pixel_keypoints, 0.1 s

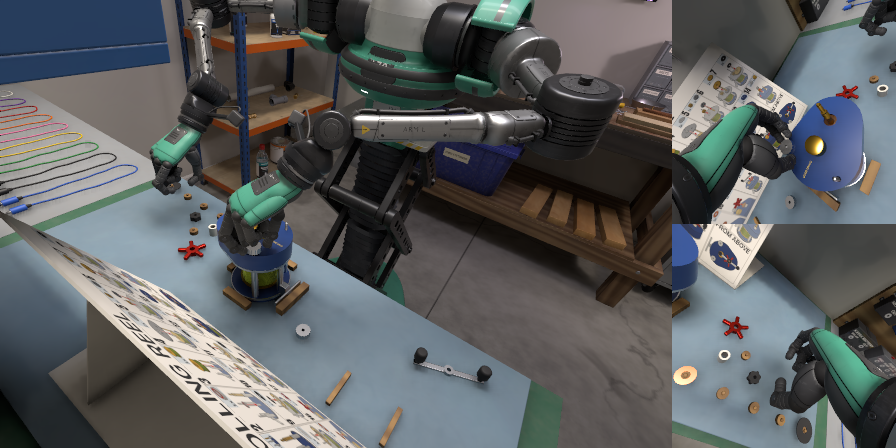R -336 -73 743, -13 79 60, -56 44 -70, 19, tips 17 24 106, 17 71 107, 7 43 74, -10 40 66, -21 39 59. L -132 30 551, -13 79 60, 92 -13 37, 25, tips 14 -27 124, 24 -67 125, 6 -67 125, -10 -40 60, -21 -39 54. Base. Camera 525, 12 -79 -60

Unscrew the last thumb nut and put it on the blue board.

R338372499353445496339452502t500501501i500500500m500500500r500500500l500500500 L418431492433528485402524505t500500500i500500500m500499500r500500502l500500502 B500500500
